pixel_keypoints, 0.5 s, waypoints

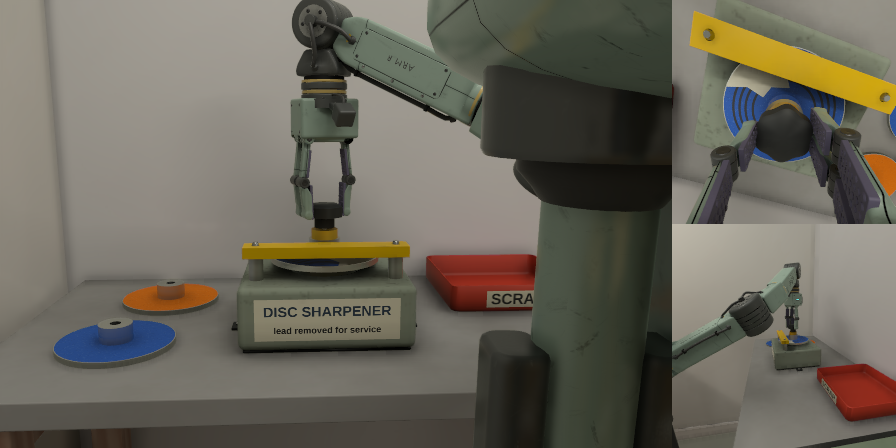R -16 -29 847, 0 98 18, -93 7 -36, 47. Camera 304, 0 -98 -18

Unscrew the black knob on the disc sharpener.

R487342501510465515464472487
